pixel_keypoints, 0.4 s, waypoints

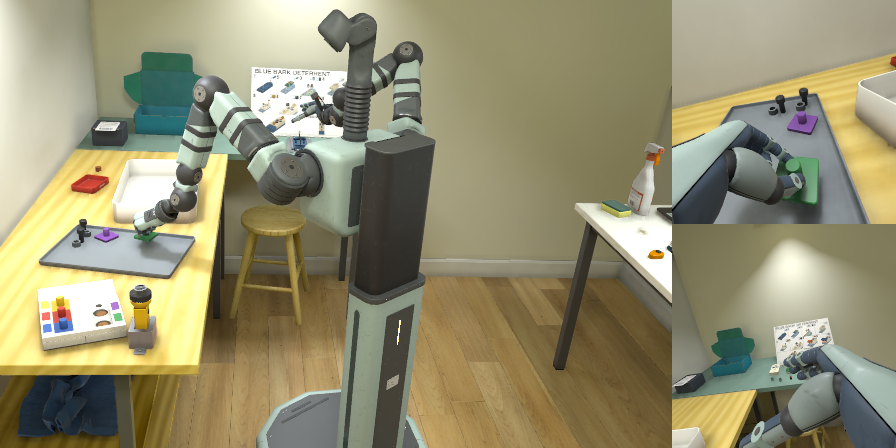R -119 -355 2222, -88 20 43, 26 -56 79, 81, tips 13 -10 103, 18 89 104, 3 90 105, -11 90 102. L -540 17 1961, -23 49 84, 95 -8 30, 4, tips 12 -27 104, 14 -51 105, 6 -37 57, -8 -34 51. Base. Camera 911, 7 -91 -41

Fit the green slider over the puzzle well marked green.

R495319500457345500467324500 L312464478308499476302500475t502483494i502515494m500500497r500499497 B500500500
